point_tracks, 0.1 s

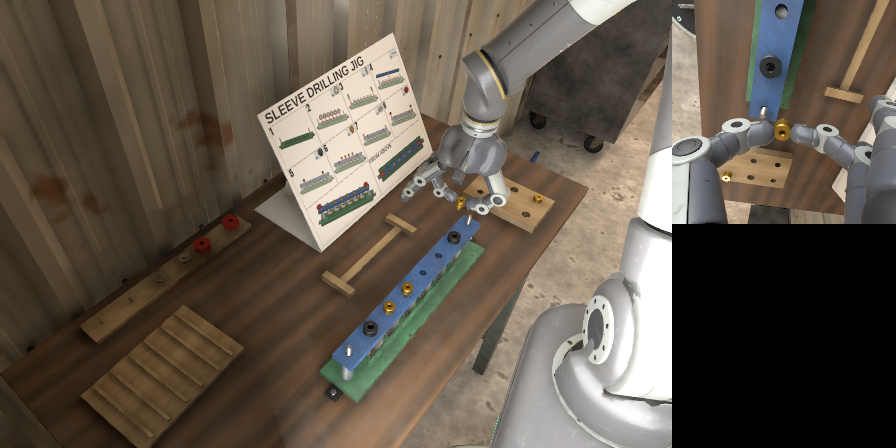R 236 -41 1016, -1 69 73, -87 -37 33, 15, tips 0 -22 158, 30 100 175, 0 16 159, -30 100 174. Base. Camera 816, 2 -70 -72
0: (471.2, 152.4, 0.928)
1: (467.5, 205.0, 1.010)
2: (450.1, 198.5, 1.021)
3: (0.000, -0.022, 0.158)
4: (0.030, 0.100, 0.175)
5: (0.000, 0.016, 0.159)
6: (-0.030, 0.100, 0.174)
base: (0.000, 0.000, 0.000)

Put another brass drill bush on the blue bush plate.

0: (460.5, 165.0, 0.896)
1: (453.6, 217.2, 0.979)
2: (443.2, 213.2, 0.986)
3: (0.000, -0.019, 0.156)
4: (0.030, 0.100, 0.174)
5: (0.000, 0.013, 0.158)
